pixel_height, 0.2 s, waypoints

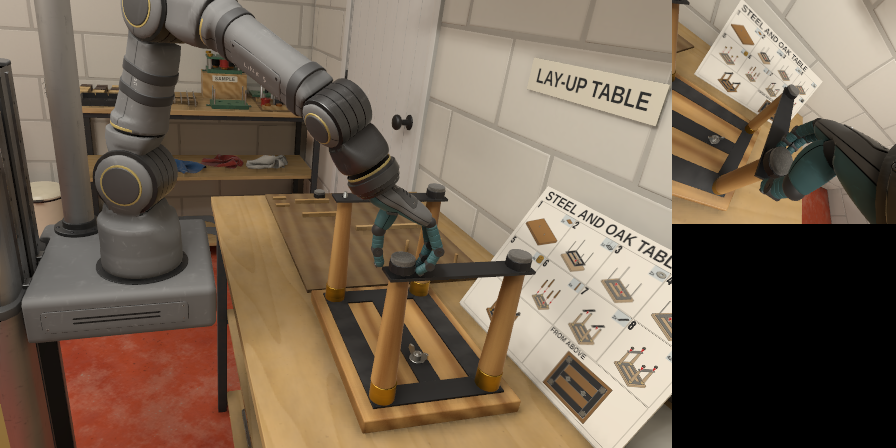R 113 311 603, -3 100 0, 100 3 -3, 41, tips 13 12 105, 20 65 105, 5 66 106. Base. Camera 571, 4 40 92, 100 -9 0

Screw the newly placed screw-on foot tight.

R402260262501430497499t500503500i500497500m500498500 B500500500
